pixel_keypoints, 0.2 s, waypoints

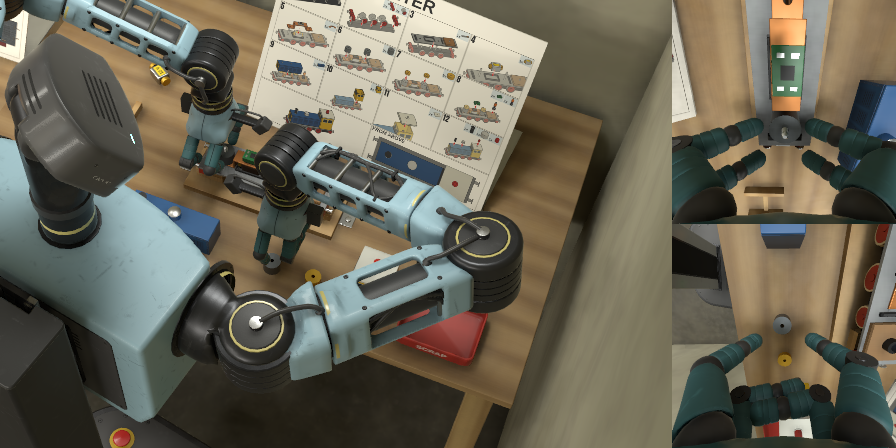R -75 31 1620, -6 53 84, 36 -78 52, 44, tips 19 -30 131, 19 30 131, -19 -19 81, -19 12 105. L -189 -108 1726, -6 54 84, -34 78 -52, 35, tips 18 26 110, 19 -26 110, -19 -26 110, -19 26 110. Base. Camera 1459, 6 -54 -84

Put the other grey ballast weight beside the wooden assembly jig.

R450462500439557499457502501t500500500i500500500m500498504r500510488 L376324500373412501385379499t500497499i500503499m500503499r500498499 B500500500
